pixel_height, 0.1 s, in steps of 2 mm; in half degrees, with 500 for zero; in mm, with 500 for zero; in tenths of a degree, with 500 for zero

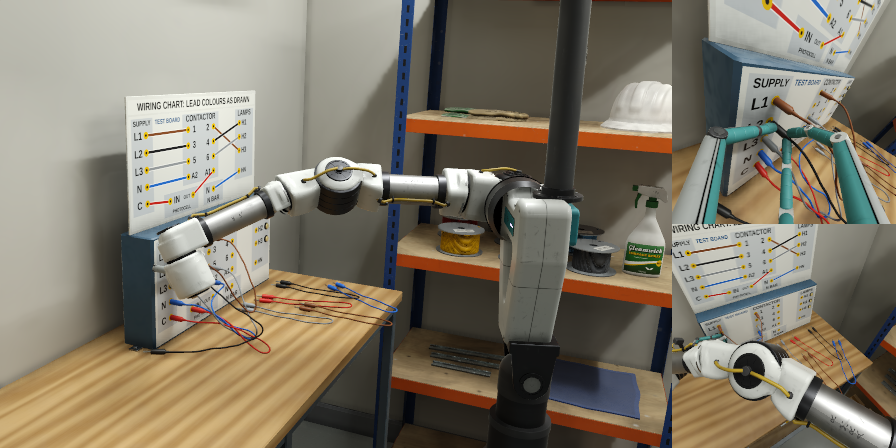R -337 493 1459, -26 28 92, 96 20 21, 14, tips 0 -19 199, 6 8 198, -6 9 199. Base. Camera 1525, 1 24 97, 100 -5 0

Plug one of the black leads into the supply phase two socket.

R180270516500499500506t500500500i486478492m515477490 B500500500
